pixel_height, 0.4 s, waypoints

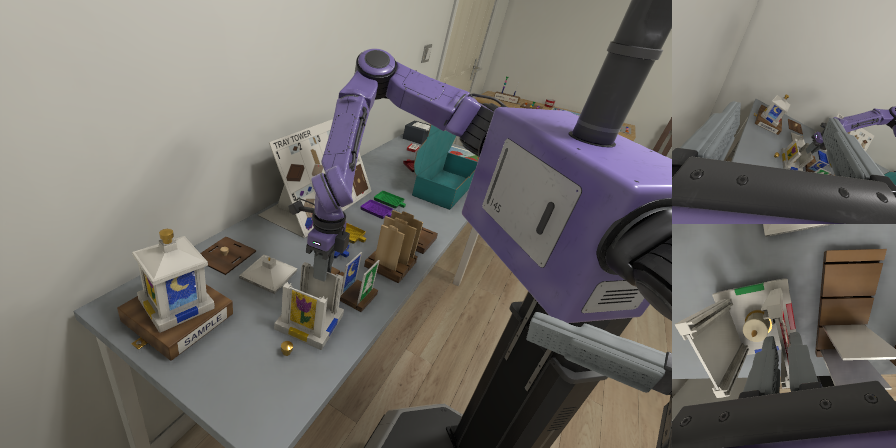R 33 570 695, 0 100 0, 41 0 91, 16. L 145 217 154, -79 13 60, 52 -38 76, 94. Base. Camera 694, 6 53 84, 99 -11 0

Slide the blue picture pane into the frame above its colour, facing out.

R325252161503542505514 L522398477 B500500500
